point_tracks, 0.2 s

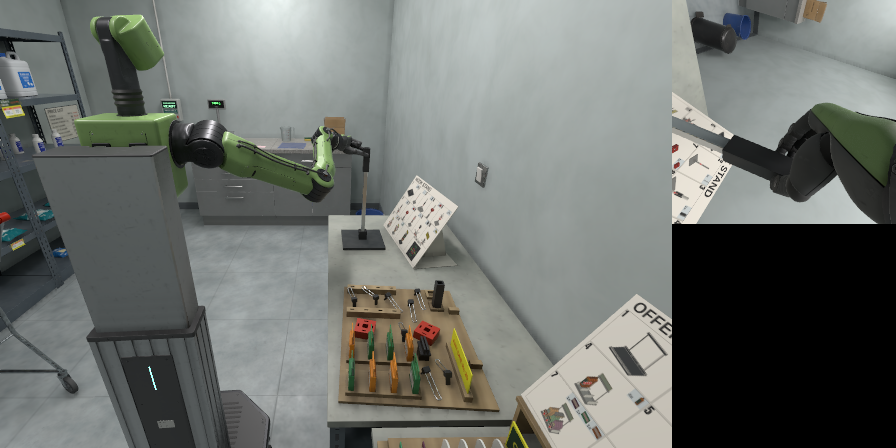R 122 -295 1412, 94 31 16, -2 -40 92, 20, tips 14 27 124, 23 62 126, 6 62 125, -10 43 56. Base. Camera 1579, 1 -91 -42
0: (337.3, 142.7, 1.394)
1: (364.6, 153.7, 1.394)
2: (363.6, 151.7, 1.431)
3: (0.014, 0.027, 0.124)
4: (0.023, 0.062, 0.126)
5: (0.006, 0.062, 0.125)
6: (-0.010, 0.043, 0.056)
base: (0.000, 0.000, 0.000)

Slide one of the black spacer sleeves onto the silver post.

0: (337.3, 148.9, 1.404)
1: (364.2, 159.4, 1.411)
2: (363.6, 158.0, 1.435)
3: (0.017, 0.052, 0.115)
4: (0.022, 0.049, 0.121)
5: (0.005, 0.051, 0.121)
